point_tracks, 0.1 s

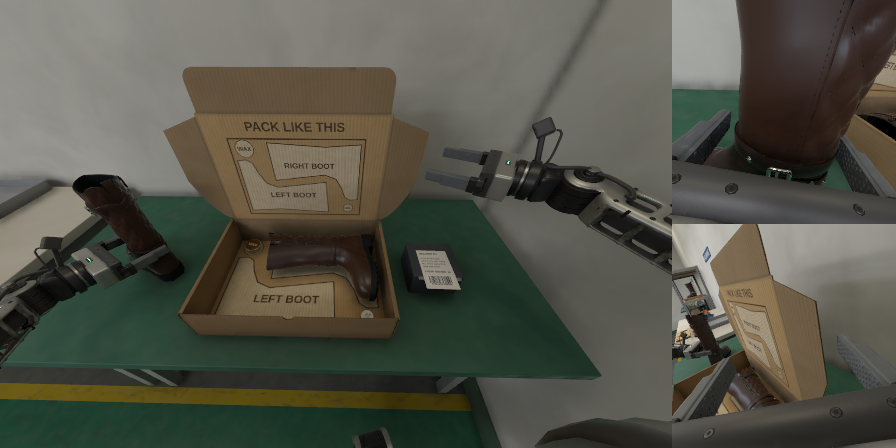R 217 -125 459, -82 -34 47, 57 -54 61, 110. L -479 46 573, 50 -48 72, 86 34 -38, 110. Base. Head -12 42. Camera 525, 0 -74 -67
0: (510.0, 176.1, 0.403)
1: (430.9, 175.0, 0.419)
2: (449.2, 150.9, 0.498)
10: (86.6, 270.6, 0.486)
11: (162.1, 250.6, 0.548)
12: (134.2, 231.9, 0.597)
base: (0.000, 0.000, 0.000)
head: (-0.209, 0.733)

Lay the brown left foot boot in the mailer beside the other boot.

10: (87.8, 269.8, 0.488)
11: (163.0, 249.9, 0.550)
12: (135.1, 231.3, 0.598)
